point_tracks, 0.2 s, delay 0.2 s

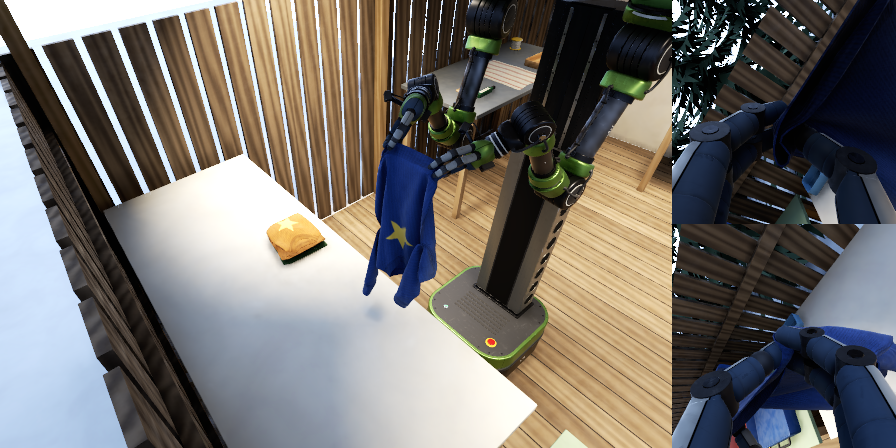R 139 -198 1028, -50 84 -20, -11 17 98, 0, tips 0 -3 145, 12 3 146, -12 6 148. L 230 -122 939, -91 36 -19, -8 32 94, 0, tips 0 3 146, 12 -5 147, -12 -6 147. Base. Camera 1134, -5 -75 -66
0: (412.7, 106.6, 1.052)
1: (391.3, 142.7, 1.019)
2: (389.4, 145.5, 1.038)
3: (0.000, -0.003, 0.145)
4: (0.012, 0.003, 0.146)
5: (-0.012, 0.006, 0.148)
10: (479.7, 152.8, 0.962)
11: (434.1, 171.8, 0.948)
12: (436.8, 167.9, 0.929)
13: (0.000, 0.003, 0.146)
14: (0.012, -0.005, 0.147)
15: (-0.012, -0.006, 0.147)
base: (0.000, 0.000, 0.000)

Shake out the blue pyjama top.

0: (412.7, 106.6, 1.052)
1: (391.4, 142.7, 1.019)
2: (389.4, 145.5, 1.038)
3: (0.000, 0.021, 0.130)
4: (0.012, -0.015, 0.137)
5: (-0.012, -0.016, 0.136)
10: (479.8, 152.7, 0.962)
11: (434.2, 171.8, 0.948)
12: (436.9, 168.0, 0.929)
13: (0.000, -0.022, 0.129)
14: (0.012, 0.015, 0.136)
15: (-0.012, 0.015, 0.136)
